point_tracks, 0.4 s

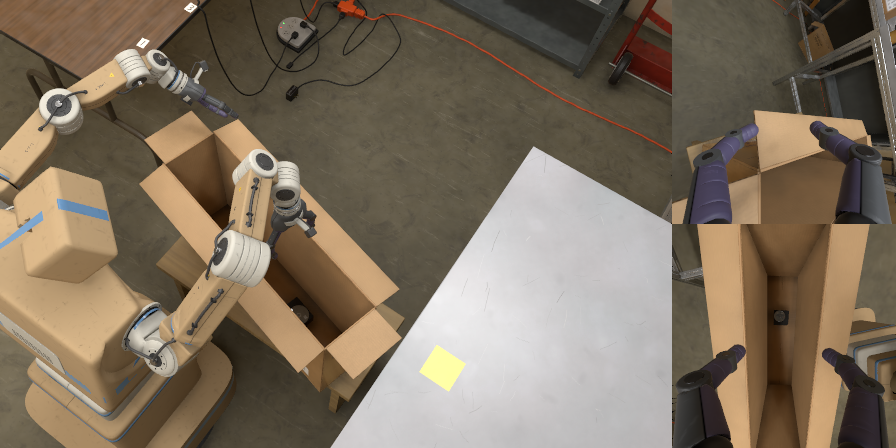R -104 41 1670, 2 55 84, -76 55 -35, 90, tips 0 -54 146, 0 53 147. L -296 -301 1929, 74 44 51, 49 16 -85, 60, tips 0 39 146, 0 -38 147. Camera 2411, 5 -46 -89
0: (287.5, 212.0, 1.569)
1: (309.1, 227.5, 1.689)
2: (272.8, 253.5, 1.651)
3: (0.000, -0.054, 0.146)
4: (0.000, 0.053, 0.147)
10: (190.0, 89.7, 1.868)
11: (232.4, 113.5, 1.895)
12: (221.8, 112.6, 1.963)
13: (0.000, 0.039, 0.146)
14: (0.000, -0.038, 0.147)

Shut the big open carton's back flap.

0: (287.5, 212.1, 1.569)
1: (309.1, 227.6, 1.689)
2: (272.8, 253.6, 1.650)
4: (0.000, 0.054, 0.147)
10: (199.0, 105.8, 1.903)
11: (240.7, 128.5, 1.930)
12: (229.9, 127.1, 1.999)
14: (0.000, -0.038, 0.146)
